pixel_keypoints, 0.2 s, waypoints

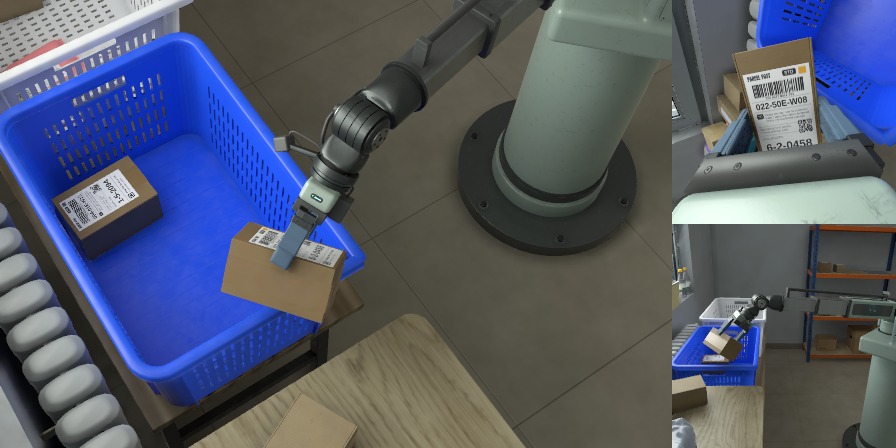R -68 36 1435, -47 81 36, 21 -29 93, 86. Camera 2202, 3 -49 -87

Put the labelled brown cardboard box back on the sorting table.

R525458503471564495489545494
